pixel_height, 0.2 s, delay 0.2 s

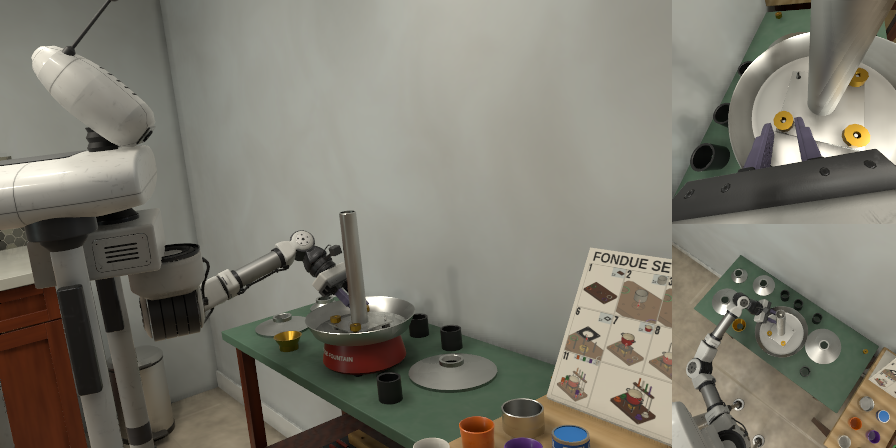R -1 532 1648, 61 69 -40, -55 1 -83, 30. Base. Camera 652, -2 19 98, 99 11 0

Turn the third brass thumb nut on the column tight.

R368306120500500500499 B500500500
